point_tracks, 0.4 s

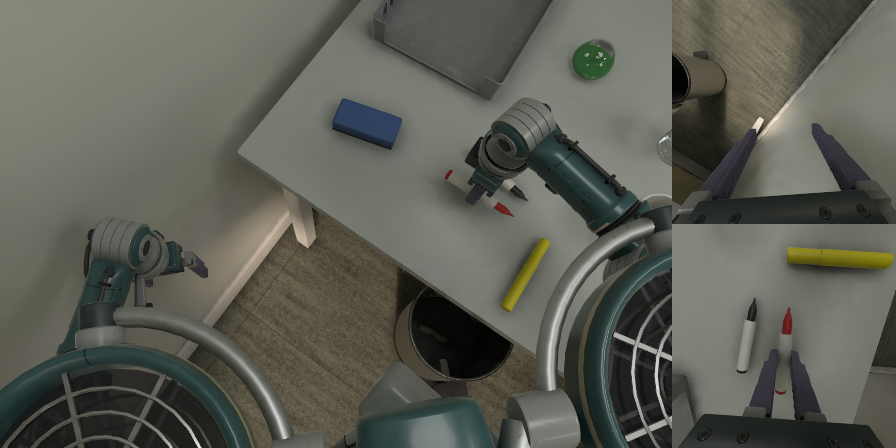R 227 -52 863, 1 27 96, -59 78 -21, 17. L -265 87 883, 0 28 96, -99 16 -5, 80. Camera 1605, 0 -28 -96
0: (496.7, 162.4, 0.747)
1: (482.0, 182.2, 0.867)
2: (469.9, 199.6, 0.859)
10: (150.2, 259.8, 0.768)
11: (144.1, 280.5, 0.881)
12: (204.6, 270.4, 0.886)

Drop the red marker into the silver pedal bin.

0: (461.1, 220.3, 0.709)
1: (456.5, 234.2, 0.826)
2: (447.5, 249.3, 0.822)
10: (150.0, 260.3, 0.768)
11: (143.9, 280.9, 0.881)
12: (204.5, 270.8, 0.886)
